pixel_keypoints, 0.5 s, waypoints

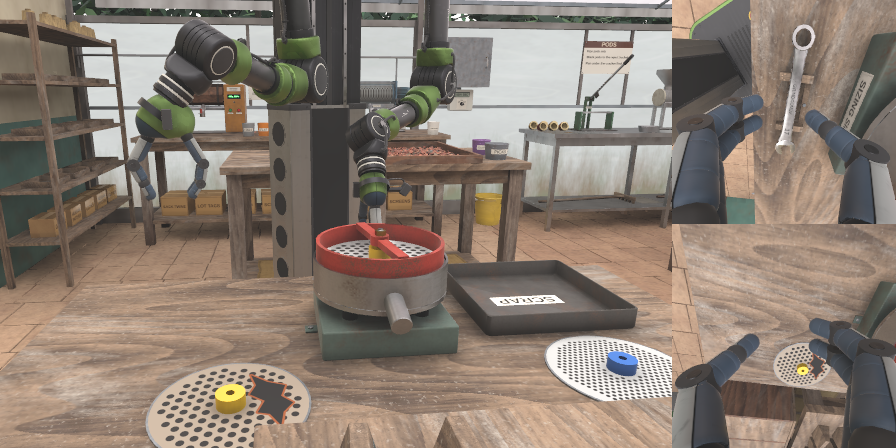R -275 -58 828, 0 97 25, 94 -9 34, 50, tips 0 -34 146, 12 33 147, -12 33 147. L 77 38 1076, 0 95 30, 12 30 -95, 42, tips 0 30 145, 12 -29 147, -12 -29 147. Base. Camera 1189, 0 -97 -26

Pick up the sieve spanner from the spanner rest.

R330338500312449499359445501t500500500i500500500m500500500 L535454504537540506532527501t500500500i500500500m500500500 B500500500
